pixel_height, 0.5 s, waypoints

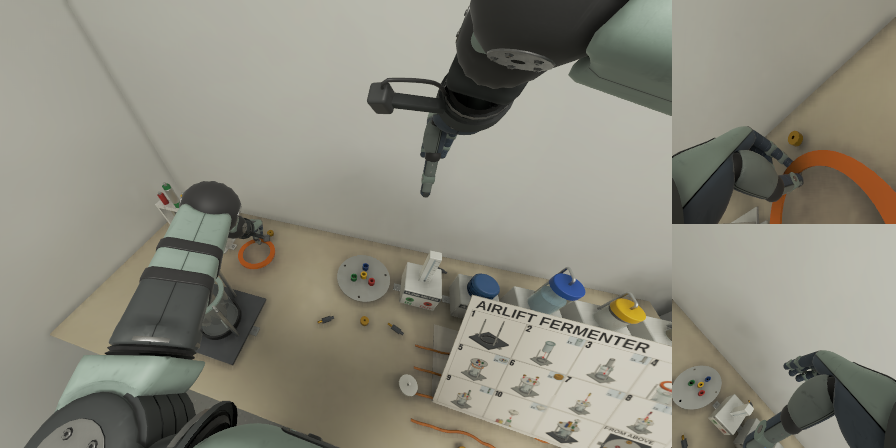R 134 204 300, 0 100 0, 27 0 96, 81, tips 13 -10 103, 18 89 104, 3 90 105, -11 90 102. L -274 678 555, 0 100 0, -3 0 -100, 3, tips 13 -27 105, 13 -49 105, 5 -37 55, -8 -34 49. Base. Camera 717, 0 73 68, 100 0 0

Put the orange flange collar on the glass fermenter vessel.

R426168512 L258234061500500500497t504472487i506526486m500499498r500499498 B500500500
